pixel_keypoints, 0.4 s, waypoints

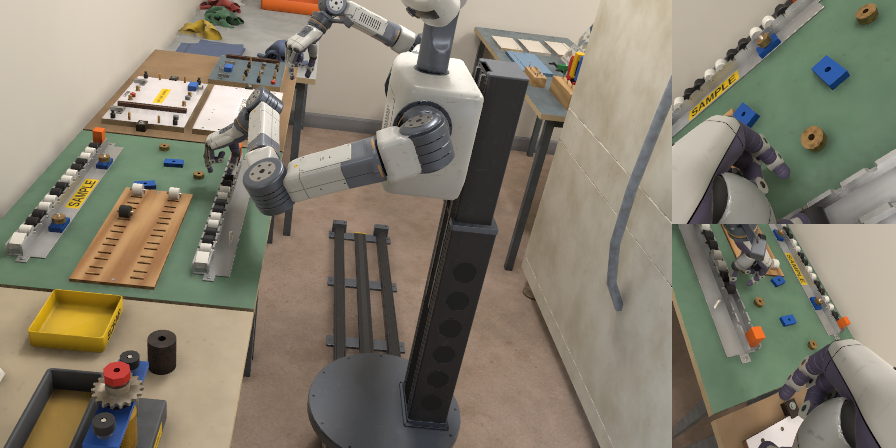R -105 -437 1989, -12 87 48, -77 23 -60, 25, tips 15 19 124, 15 75 125, 6 43 74, -10 40 66, -21 39 59. L -305 -144 1789, -12 87 48, 99 11 6, 21, tips 15 -22 124, 15 -72 126, 6 -44 71, -10 -40 63, -21 -39 58. Base. Camera 813, 12 -87 -48

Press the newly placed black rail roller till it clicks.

R467215500468275499458277501t500501501m500500500r500500500l500500500 L386365506392429505376426506t500500500i500501500m500500502r500500503l500500500 B500501500
